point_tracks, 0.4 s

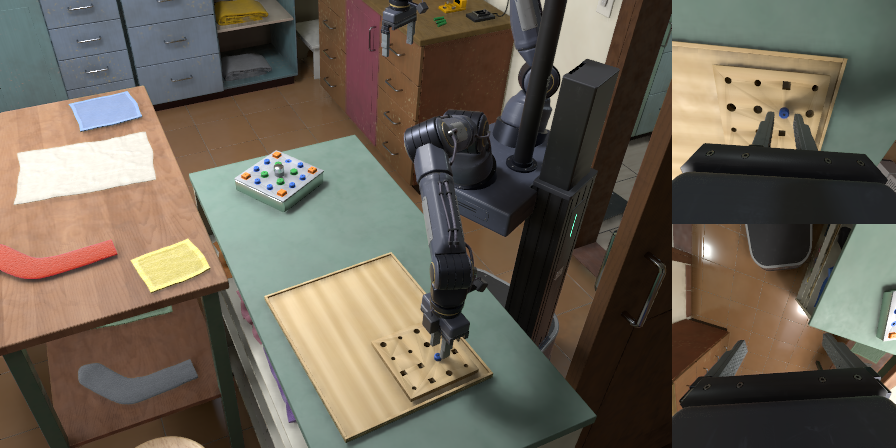R 191 -549 1998, 1 77 64, -67 47 -57, 110. L 226 265 1402, 0 77 64, 44 57 -69, 27. Base. Camera 1157, -1 -77 -64
0: (399.2, 6.8, 1.922)
1: (409.8, 38.5, 2.035)
2: (383.7, 51.9, 1.961)
10: (445.0, 307.3, 1.326)
11: (445.4, 353.2, 1.386)
12: (433.2, 337.9, 1.419)
base: (0.000, 0.000, 0.000)

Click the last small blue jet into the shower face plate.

0: (399.1, 6.8, 1.922)
1: (409.8, 38.5, 2.035)
2: (383.7, 51.9, 1.961)
10: (444.0, 314.0, 1.339)
11: (444.4, 359.2, 1.399)
12: (432.4, 344.0, 1.431)
